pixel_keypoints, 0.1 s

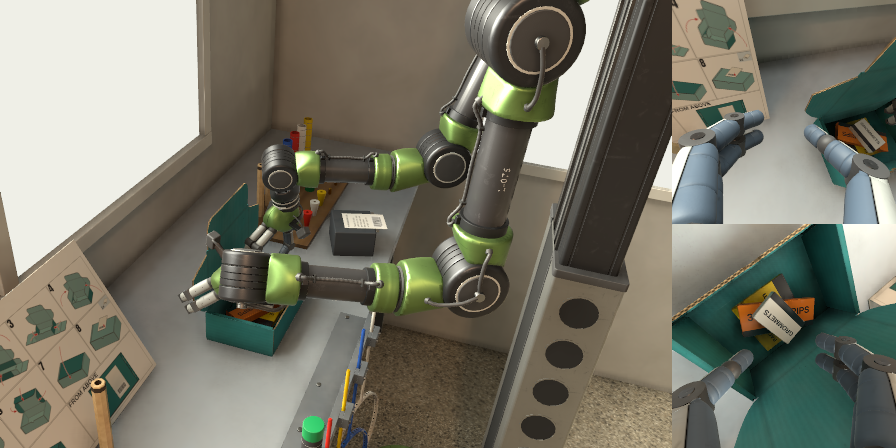R -159 87 1403, -38 89 25, -59 -3 -81, 65, tips 0 -41 145, 12 41 147, -12 41 147. L -240 124 1140, -66 32 68, 58 -36 73, 42, tips 0 30 145, 12 -29 146, -12 -29 147. Base. Camera 920, 9 -86 -51

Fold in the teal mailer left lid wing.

R458476510449552501416534514t500500500i500500500m500500500 L401577557385592557357612559t500500500i500500500m500500500 B500500500
